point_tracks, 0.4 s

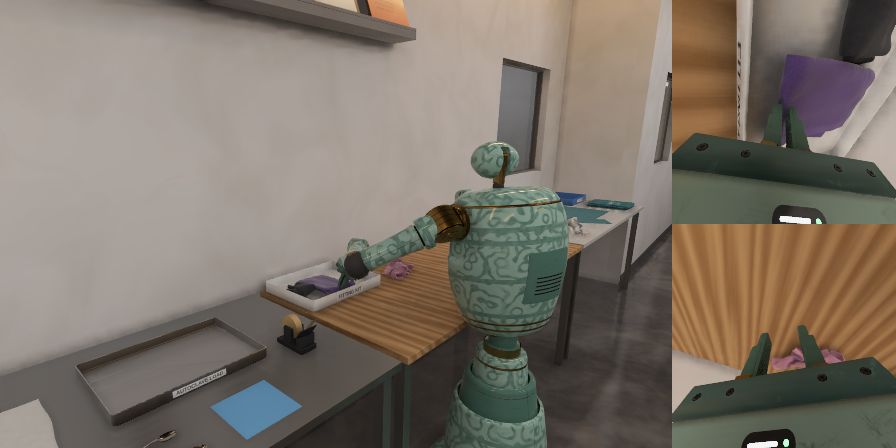R 565 67 2018, -10 89 44, -24 41 -88, 38. L 25 262 1828, -31 79 52, -61 -59 53, 8. Base. Camera 706, -1 -98 -22
0: (459.4, 214.5, 1.964)
1: (453.5, 234.4, 2.043)
2: (453.6, 239.8, 1.992)
10: (350.1, 263.1, 1.765)
11: (338.8, 281.6, 1.835)
12: (342.8, 285.9, 1.821)
base: (0.000, 0.000, 0.000)

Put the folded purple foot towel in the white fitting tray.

0: (459.4, 214.5, 1.965)
1: (453.5, 234.4, 2.043)
2: (453.6, 239.8, 1.992)
10: (350.0, 262.3, 1.765)
11: (337.8, 279.9, 1.838)
12: (343.9, 286.4, 1.816)
base: (0.000, 0.000, -0.001)
